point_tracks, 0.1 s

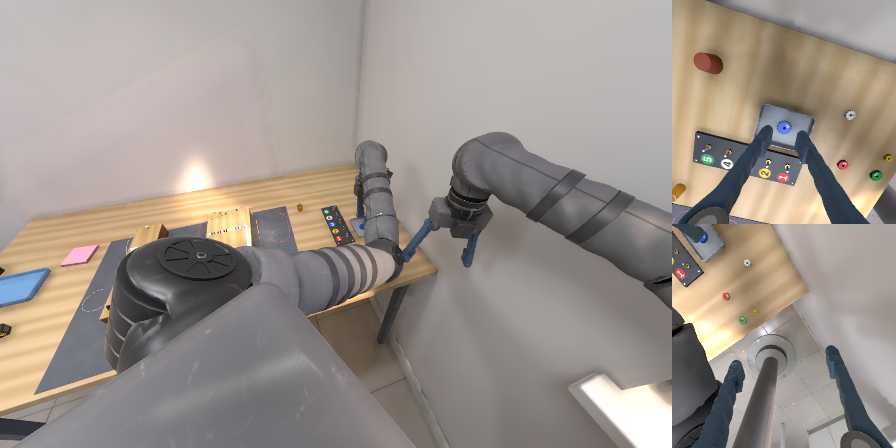R 238 79 532, 0 72 70, 99 7 -7, 124. L 106 -26 847, 0 71 70, 43 64 -64, 36. Camera 1430, 0 -72 -70
0: (454.0, 219.8, 0.449)
1: (404.4, 254.0, 0.538)
2: (466.7, 259.0, 0.527)
10: (366.1, 190.3, 0.762)
11: (366.8, 220.8, 0.829)
12: (359.3, 211.7, 0.865)

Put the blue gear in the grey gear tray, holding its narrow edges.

0: (454.0, 219.7, 0.449)
1: (404.4, 253.9, 0.538)
2: (466.7, 259.0, 0.527)
10: (366.4, 188.0, 0.757)
11: (367.1, 219.0, 0.823)
12: (359.6, 209.9, 0.859)
